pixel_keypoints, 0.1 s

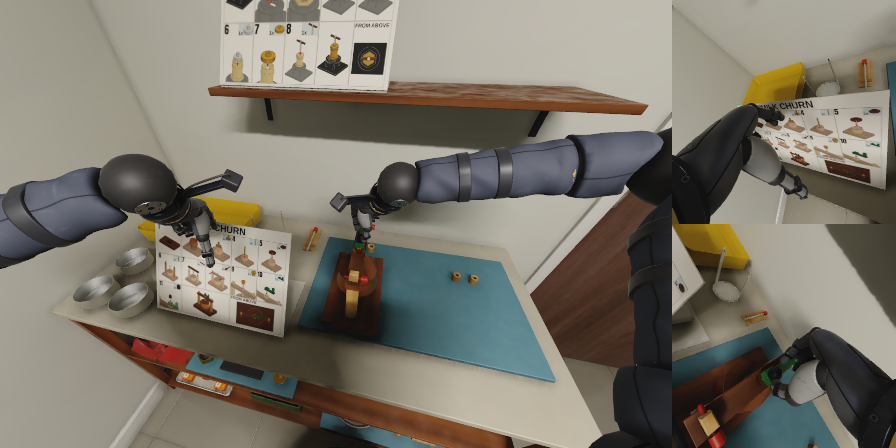R 63 22 574, 2 76 65, -30 -61 73, 16, tips 15 25 124, 15 69 125, 6 44 73, -10 41 65, -21 39 60. L -270 39 480, 0 78 63, 41 57 -71, 96, tips 15 13 123, 24 -106 124, 6 -106 125, -10 -40 66, -21 -39 59. Base. Camera 648, 0 -78 -63

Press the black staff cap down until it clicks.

R529450473528516483521499490t500500500i500499500m500500501r500499501l500500500 L350454499t500500500i500501500m500500500r500500500l500500500
